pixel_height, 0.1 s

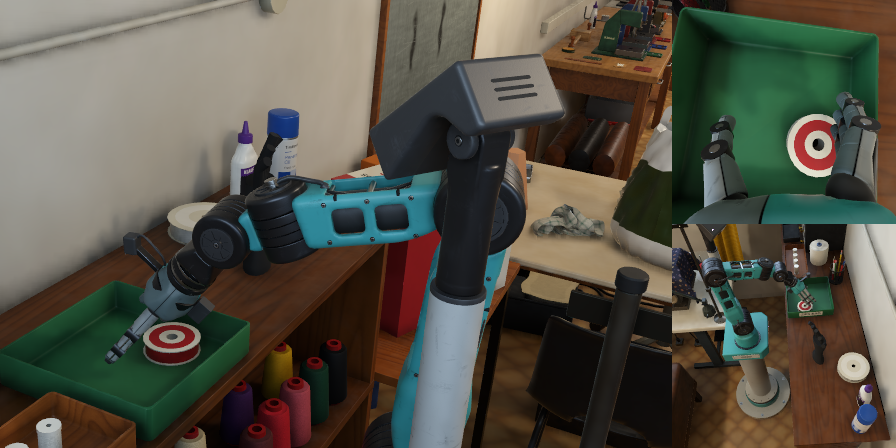R -225 612 1000, -57 79 24, 28 -9 96, 105, tips 0 -61 122, 19 59 124, 0 59 124, -19 59 124. Camera 669, 3 40 92, 100 -7 0

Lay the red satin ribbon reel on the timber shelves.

R143326056500515500498t500502500i500501500m500501500r500501500
